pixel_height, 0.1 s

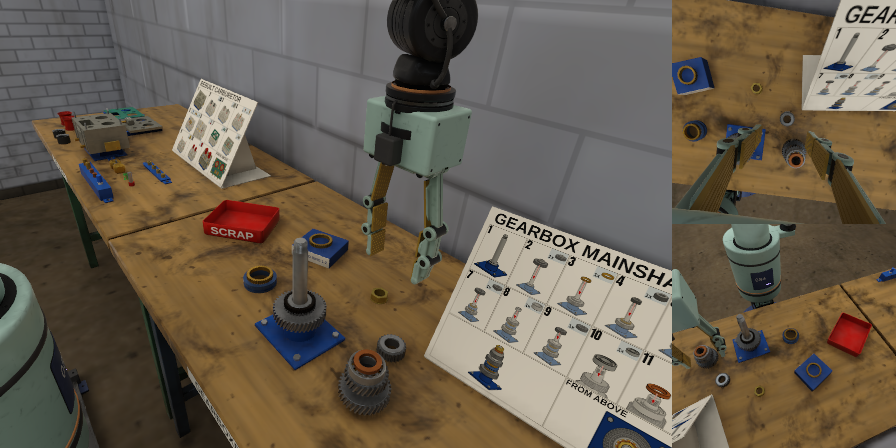R 120 360 542, 2 100 0, 65 -1 -76, 85. Camera 578, 3 50 87, 100 -5 0

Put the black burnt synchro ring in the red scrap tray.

R374232250500500502500
